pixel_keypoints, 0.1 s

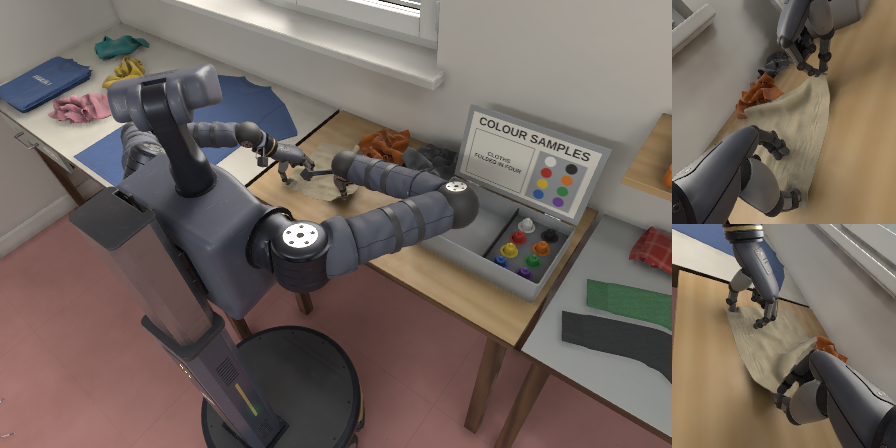R 23 -89 1361, 11 66 74, -9 -74 67, 0, tips 15 41 123, 16 55 124, 7 45 63, -10 43 56, -22 42 51. L -120 -142 1473, 12 66 74, -96 28 -9, 49, tips 15 -15 124, 23 -79 125, 6 -80 125, -10 -40 65, -21 -39 59. Base. Camera 1006, -11 -66 -75

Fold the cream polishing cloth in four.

R502406501t503522490i505478489m500499501r500500500l500500500 L454388501454434502468429500t501479496i499509499m500509498r500500497l501500497 B500500500
